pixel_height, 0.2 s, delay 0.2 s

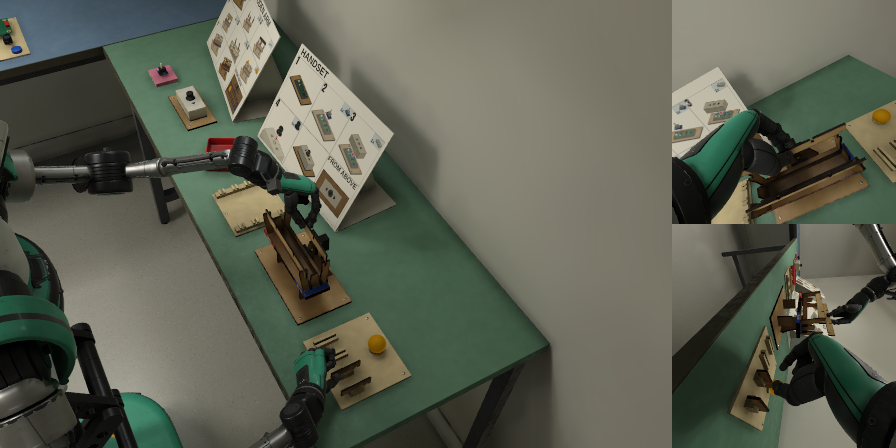R 34 1202 661, 60 66 45, -47 -16 87, 7, tips 15 31 124, 15 63 125, 7 43 74, -10 40 66, -21 39 60. L -29 1077 951, 12 97 -22, -88 0 -48, 0, tips 15 -40 124, 23 -54 125, 7 -54 125, -10 -43 56, -22 -42 50. Base. Camera 1266, 3 75 66, 100 -4 0

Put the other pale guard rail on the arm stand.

R331369064500500500501t500500500i500500500m500500500r500500500l500500500 L304222186500499499500t501489496i499507497m499508496r500501500l501501500 B500500500
